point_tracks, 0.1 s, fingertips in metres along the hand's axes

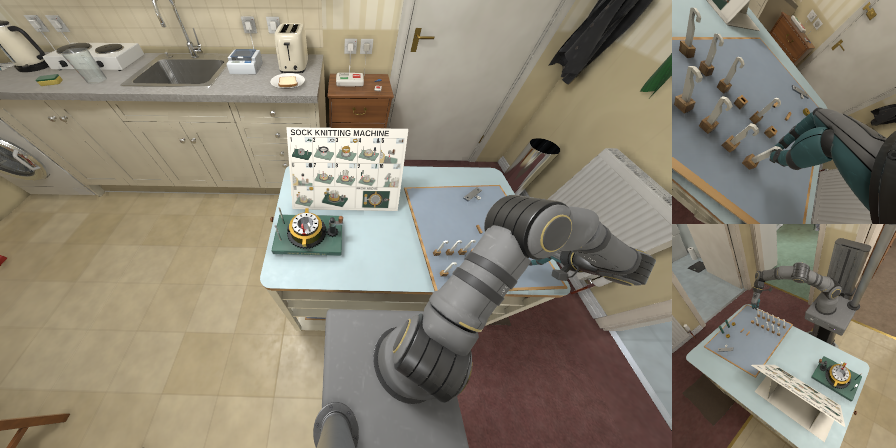R 571 109 669, 0 58 81, -3 -81 58, 0, tips 12 33 105, 14 46 106, 5 36 62. Base. Camera 698, 0 -59 -81
0: (558.5, 238.4, 0.572)
1: (527.8, 262.6, 0.664)
2: (524.2, 256.6, 0.675)
3 thumb: (0.012, 0.033, 0.105)
4 index: (0.014, 0.046, 0.106)
5 middle: (0.005, 0.036, 0.062)
base: (0.000, 0.000, 0.000)

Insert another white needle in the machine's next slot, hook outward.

0: (566.2, 233.1, 0.553)
1: (533.5, 258.8, 0.645)
2: (529.7, 252.6, 0.656)
3 thumb: (0.013, 0.042, 0.102)
4 index: (0.015, 0.037, 0.103)
5 middle: (0.005, 0.036, 0.059)
